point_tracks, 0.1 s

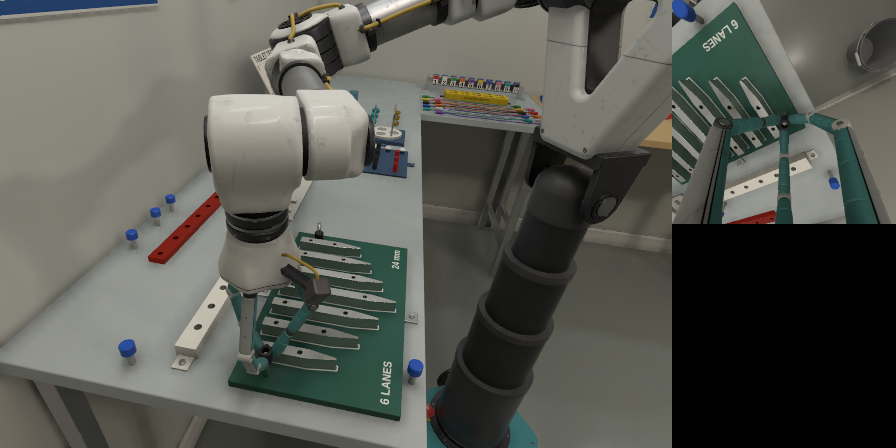R -90 165 501, -7 81 59, -94 15 -31, 12, tips 0 -12 198, 11 7 198, -10 6 198. Base. Camera 473, 7 -84 -54
0: (260.9, 284.6, 0.430)
1: (277.2, 347.6, 0.506)
2: (252.7, 353.7, 0.496)
3: (0.000, -0.012, 0.198)
4: (0.011, 0.007, 0.198)
5: (-0.010, 0.006, 0.198)
base: (0.000, 0.000, 0.000)

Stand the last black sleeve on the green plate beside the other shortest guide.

0: (261.0, 289.1, 0.434)
1: (272.6, 352.0, 0.508)
2: (257.3, 355.9, 0.502)
3: (0.000, -0.004, 0.195)
4: (-0.006, -0.001, 0.191)
5: (0.006, 0.000, 0.192)
